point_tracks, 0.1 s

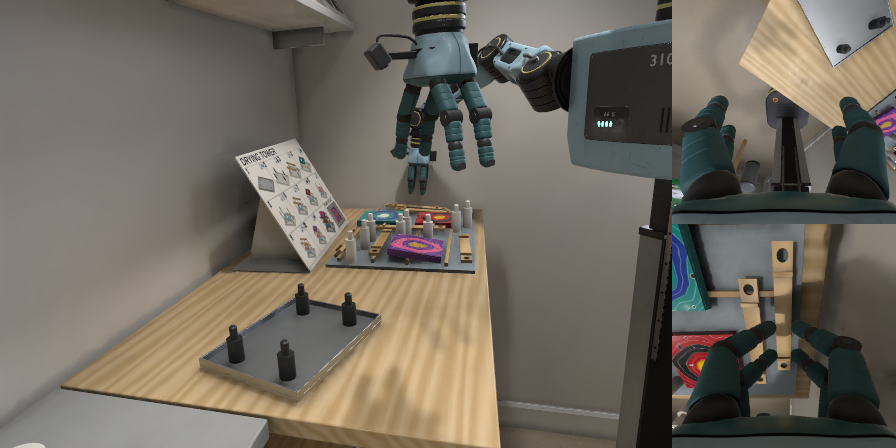R 260 -112 1469, -1 96 28, 27 -26 93, 15, tips 18 -15 131, 19 16 131, -19 16 131, -19 -16 131. L 126 -88 559, 6 96 26, -34 -23 91, 112, tips 19 66 131, 19 -66 131, -19 -66 131, -19 66 131. Base. Camera 372, -6 -96 -26
0: (418.5, 150.3, 1.436)
1: (415.7, 189.1, 1.453)
2: (416.9, 187.0, 1.485)
3: (0.018, -0.015, 0.131)
4: (0.019, 0.016, 0.131)
5: (-0.019, 0.016, 0.131)
6: (-0.019, -0.016, 0.131)
10: (438.0, 46.0, 0.528)
11: (411.9, 146.9, 0.619)
12: (471.5, 155.9, 0.499)
13: (0.019, 0.066, 0.131)
14: (0.019, -0.066, 0.131)
15: (-0.019, -0.066, 0.131)
16: (-0.019, 0.066, 0.131)
base: (0.000, 0.000, 0.000)

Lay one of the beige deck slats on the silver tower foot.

0: (417.6, 162.5, 1.445)
1: (414.9, 200.8, 1.463)
2: (416.2, 198.4, 1.496)
3: (0.018, -0.016, 0.131)
10: (437.7, 46.1, 0.528)
11: (411.7, 147.0, 0.620)
12: (471.3, 155.8, 0.499)
